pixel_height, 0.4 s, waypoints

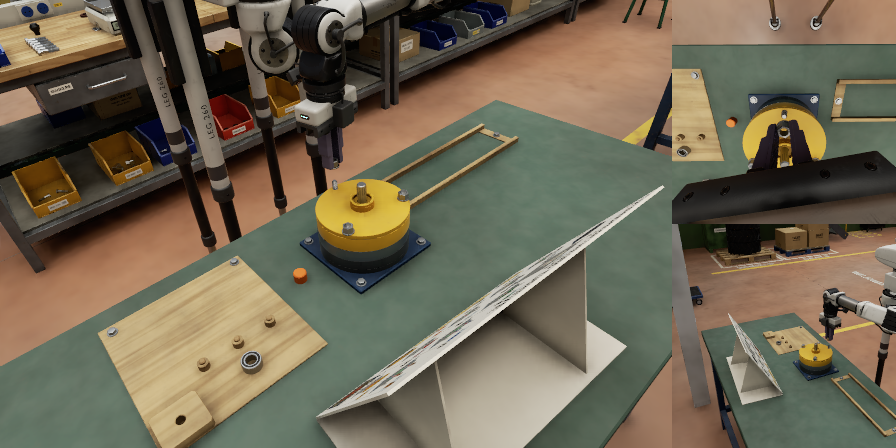R -40 431 719, 1 100 0, 61 0 80, 16. Base. Camera 591, -5 63 78, 100 8 0

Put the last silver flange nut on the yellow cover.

R333171132499500500491
